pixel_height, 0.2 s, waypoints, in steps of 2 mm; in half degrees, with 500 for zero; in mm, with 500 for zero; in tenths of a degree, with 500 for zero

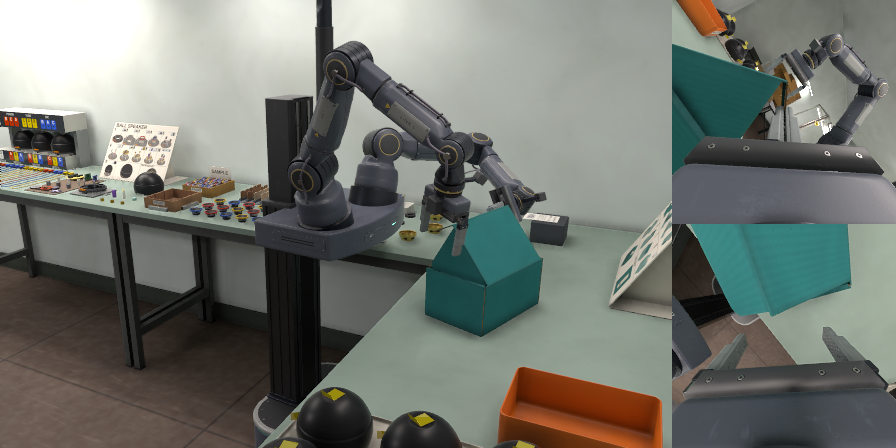R 242 464 1342, -7 98 20, 50 21 -84, 110. L 420 462 1558, -60 -10 -80, -32 -88 35, 1. Base. Camera 1475, 0 30 95, 100 1 0

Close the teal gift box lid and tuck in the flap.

R444237505503484506500 L490213502484500487499 B500500500
